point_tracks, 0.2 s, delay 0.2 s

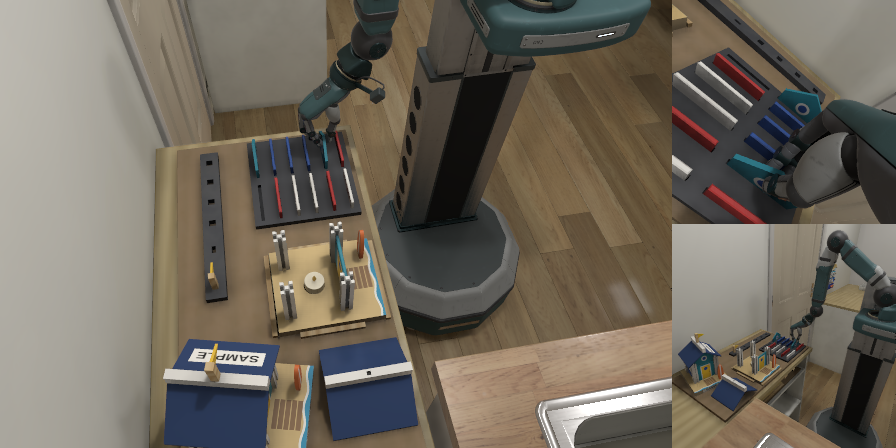R -29 -180 1091, 7 60 79, -98 18 -5, 3, tips 15 36 125, 21 54 126, 4 54 126. Base. Camera 1741, 1 -56 -83
0: (315.4, 91.8, 0.996)
1: (326.7, 136.6, 1.092)
2: (316.1, 138.5, 1.091)
3: (0.015, 0.036, 0.125)
4: (0.021, 0.054, 0.126)
5: (0.004, 0.054, 0.126)
base: (0.000, 0.000, 0.000)

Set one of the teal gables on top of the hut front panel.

0: (314.8, 80.5, 0.973)
1: (325.8, 127.5, 1.069)
2: (316.2, 129.2, 1.068)
3: (0.015, 0.041, 0.123)
4: (0.021, 0.050, 0.125)
5: (0.004, 0.052, 0.125)
